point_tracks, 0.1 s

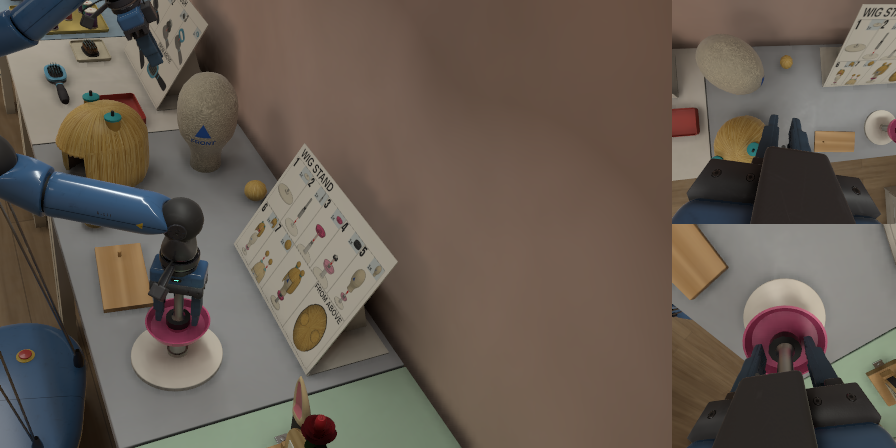R -295 168 1306, -16 79 60, 99 16 6, 56. L -396 -366 1532, 30 70 65, 21 62 -76, 18. Base. Camera 1826, 15 -79 -60
0: (178.6, 264.7, 1.234)
1: (156.6, 310.0, 1.304)
2: (197.1, 316.1, 1.308)
10: (126.9, 6.9, 1.454)
11: (154.2, 59.9, 1.518)
12: (153.9, 52.3, 1.546)
base: (0.000, 0.000, 0.000)

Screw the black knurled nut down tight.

0: (178.4, 265.0, 1.234)
1: (167.2, 312.1, 1.304)
2: (186.3, 314.7, 1.306)
